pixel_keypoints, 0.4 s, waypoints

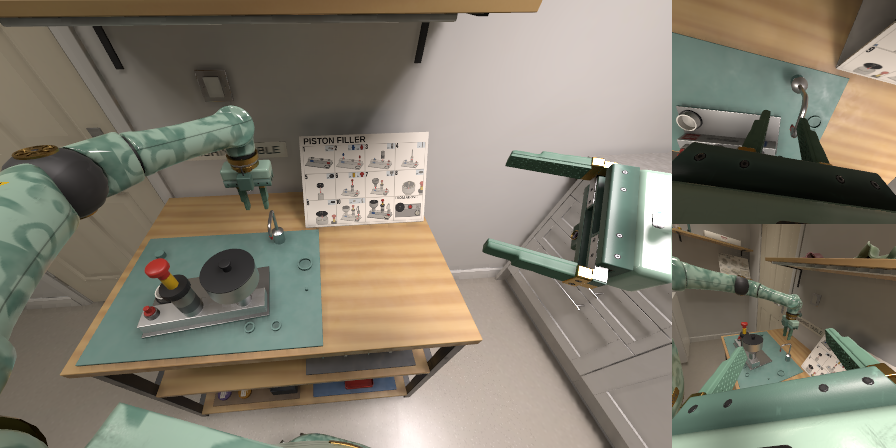R 197 -25 279, -87 -29 39, 42 -86 30, 110. L -214 -53 664, 0 71 70, 100 -6 6, 38. Base. Camera 626, 0 -70 -71

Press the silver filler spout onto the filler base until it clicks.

R816514499658541499682399499 L427417558444469552427471553 B500500500
